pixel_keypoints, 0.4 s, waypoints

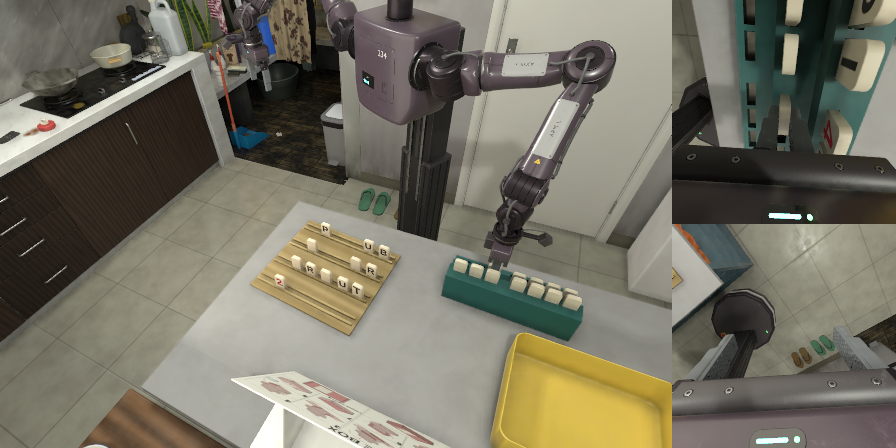R -263 -499 1345, 7 72 69, -55 -55 63, 110. L 440 121 1061, 7 72 69, -48 63 -61, 11. Base. Camera 943, -6 -72 -69

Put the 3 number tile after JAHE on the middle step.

R417233500432295500417278500 L668521503656569506657561500 B500500500
